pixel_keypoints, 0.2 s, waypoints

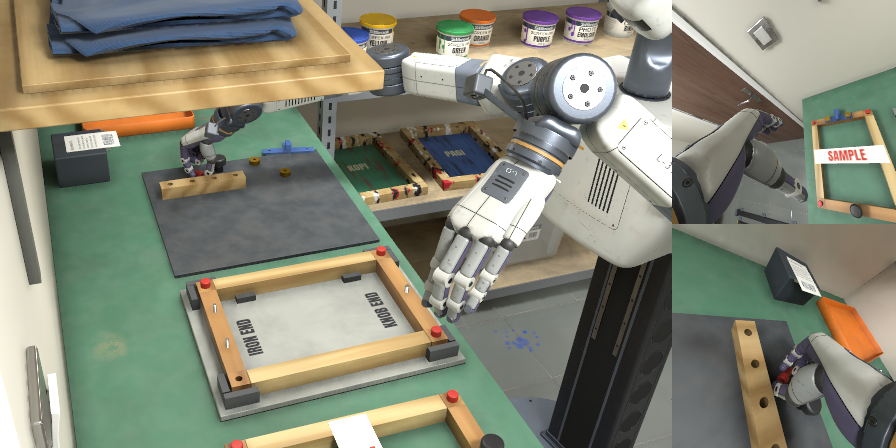R -307 -111 1761, -5 83 56, -93 -25 28, 8, tips 15 30 124, 15 63 125, 6 44 74, -10 40 66, -22 39 60. L 143 58 848, -5 83 56, 72 -36 60, 96, tips 15 12 123, 21 -106 124, 4 -106 125, -13 -107 122, -28 -104 102. Base. Camera 924, 5 -83 -56

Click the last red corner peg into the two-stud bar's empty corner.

R361353500368426501359422499t500502500i500496500m500500500r500500499l500500500 L648436500 B500500500
